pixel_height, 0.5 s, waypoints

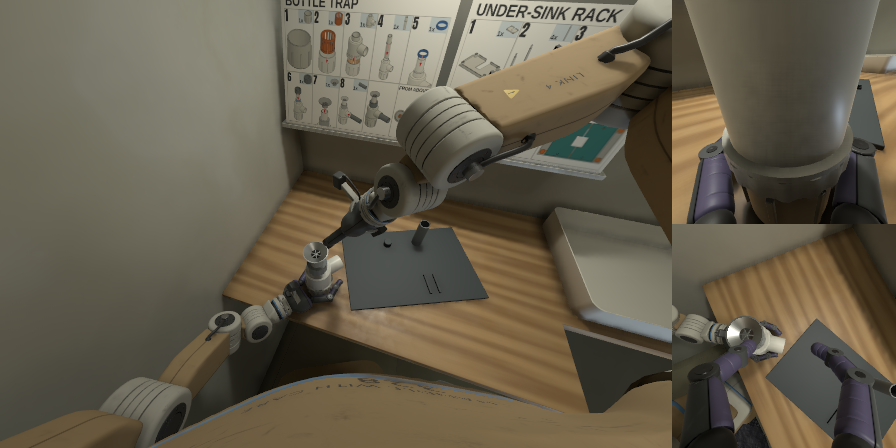R 13 391 301, -34 86 38, 71 -3 70, 64, tips 0 -41 147, 0 40 147. L -14 609 305, 80 6 60, 60 0 -80, 50, tips 0 34 146, 0 -33 146. Base. Camera 638, 0 77 63, 100 0 0

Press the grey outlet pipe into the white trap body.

R404215201519559510501t500500500i500501500 L330264088501502498499t500500500i500500500 B500500500
